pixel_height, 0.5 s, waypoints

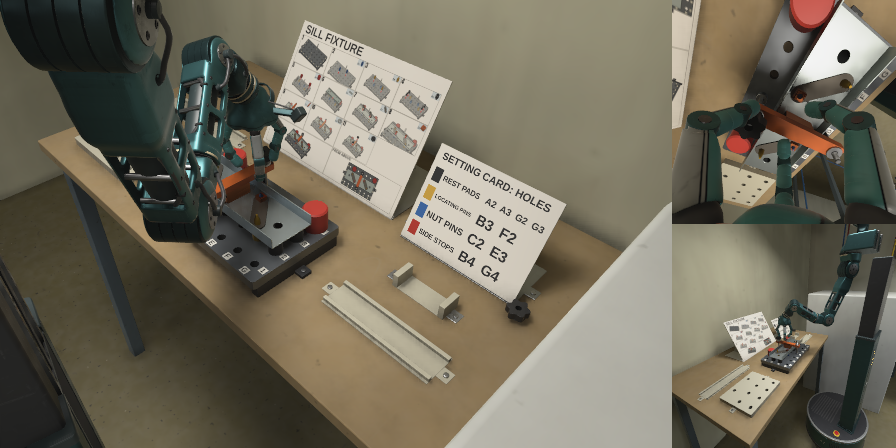R -146 628 901, 1 100 0, -71 1 -70, 59, tips 0 -41 153, 32 18 152, -31 18 153. Base. Camera 776, 1 66 76, 100 -1 0

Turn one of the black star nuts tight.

R238157147499492500496t500506499i500500500m500500500 B500500500
